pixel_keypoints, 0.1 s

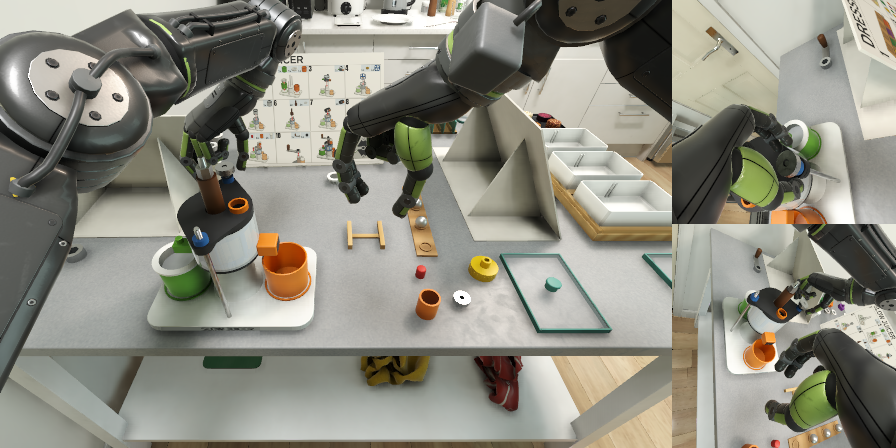R 44 -29 346, 0 75 67, -82 -38 43, 35, tips 15 22 125, 24 72 126, 7 72 125, -10 40 66, -22 39 60. L -186 -95 549, 0 75 66, 92 -27 30, 40, tips 15 -19 124, 24 -74 126, 6 -74 125, -10 -41 66, -21 -39 59. Base. Head 0 41. Camera 1336, 0 -75 -66

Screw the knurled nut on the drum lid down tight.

R555277499568472497518443502t500500500i500500500m500500500r500500500l500500500 L369303499407406501368418497t499500500i500500500m500500500r500500500l501500499 B500500500 E500500
